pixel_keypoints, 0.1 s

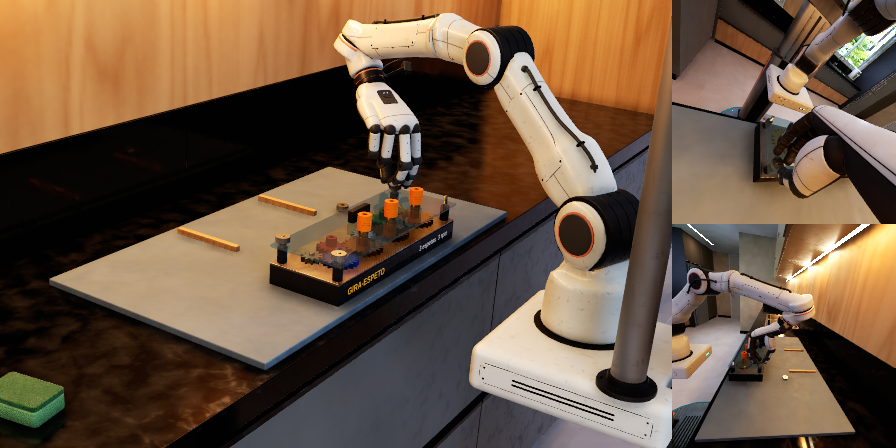R 121 -97 1997, -3 95 31, 48 29 -83, 12, tips 11 51 174, 35 88 178, 7 81 175, -14 61 79, -31 59 72. Base. Camera 736, 5 -93 -36

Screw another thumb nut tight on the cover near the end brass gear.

R560339499550422500566427499t504490501i499507500m501510500r500499502l500500503 B500500500
